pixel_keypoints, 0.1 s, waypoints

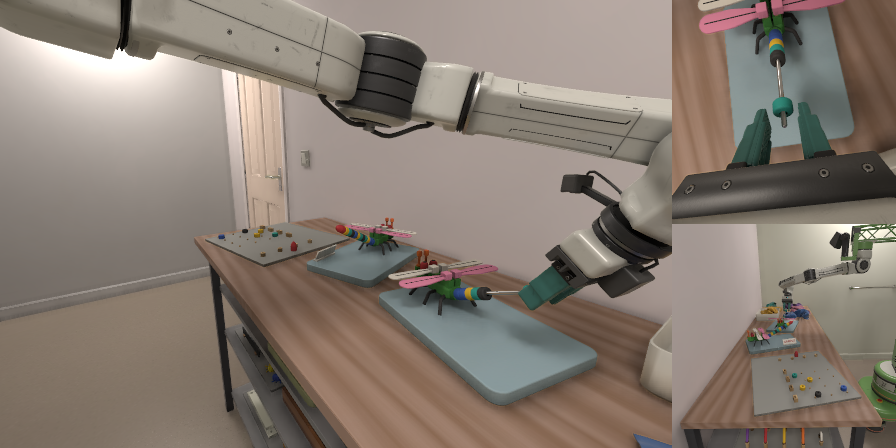R 291 99 430, -21 65 73, 93 -10 36, 33. Base. Camera 325, -1 -97 -23

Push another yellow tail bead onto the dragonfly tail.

R778525499691609499717598499 B500500500
